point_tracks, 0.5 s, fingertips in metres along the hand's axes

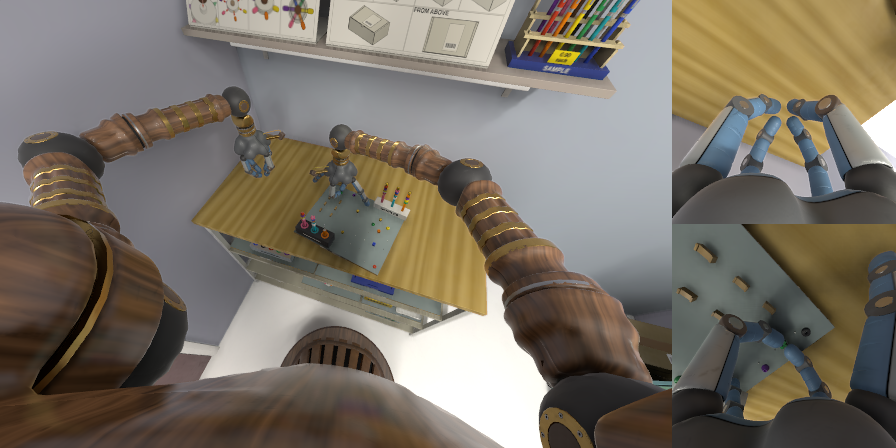R 18 -140 993, 0 54 84, 51 -72 46, 9, tips 0 -14 162, 132 0 168, 0 15 162, -133 0 168. L -302 -219 919, 0 54 84, 87 41 -27, 19, tips 0 20 179, 20 0 179, 0 -19 179, -19 0 179. Base. Camera 1618, 0 -54 -84
0: (339.5, 171.6, 0.892)
1: (337.5, 193.5, 0.986)
2: (340.7, 189.3, 1.000)
3 thumb: (0.000, -0.014, 0.162)
4 index: (0.132, 0.000, 0.168)
5 middle: (0.000, 0.015, 0.162)
6 ring: (-0.133, 0.000, 0.168)
10: (252.1, 145.3, 0.818)
11: (265.1, 171.3, 0.914)
12: (257.6, 167.9, 0.924)
13 thumb: (0.000, 0.020, 0.179)
14 index: (0.020, 0.000, 0.179)
15 middle: (0.000, -0.019, 0.179)
16 ring: (-0.019, 0.000, 0.179)
base: (0.000, 0.000, 0.000)

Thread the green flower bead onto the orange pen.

0: (338.7, 165.7, 0.846)
1: (336.9, 189.0, 0.941)
2: (339.9, 185.0, 0.953)
3 thumb: (0.000, -0.013, 0.161)
4 index: (0.132, 0.000, 0.169)
5 middle: (0.000, 0.013, 0.161)
6 ring: (-0.132, 0.000, 0.169)
10: (252.1, 145.3, 0.818)
11: (265.0, 171.3, 0.914)
12: (257.6, 167.9, 0.924)
16 ring: (-0.020, 0.000, 0.179)
